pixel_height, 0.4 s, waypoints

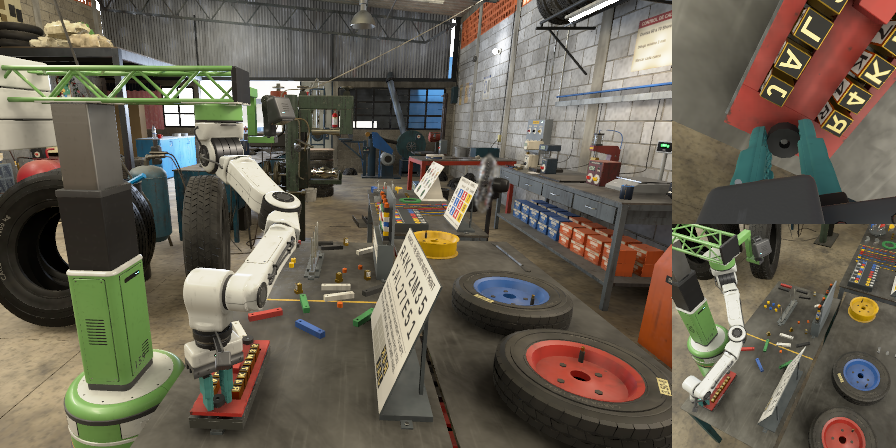R -224 518 658, 0 100 0, 79 1 61, 25. Base. Camera 588, 0 25 97, 100 -1 0

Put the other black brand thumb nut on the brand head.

R217396070500543500475 B500500500
